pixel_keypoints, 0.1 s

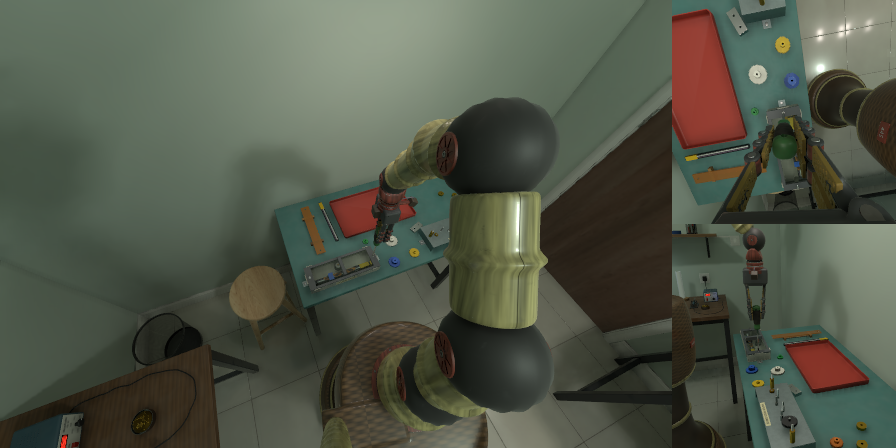R 163 36 915, 1 57 82, 22 80 -56, 31. Base. Camera 1745, 0 -55 -83

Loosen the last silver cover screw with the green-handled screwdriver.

R548484503540510493545515515 B500500500
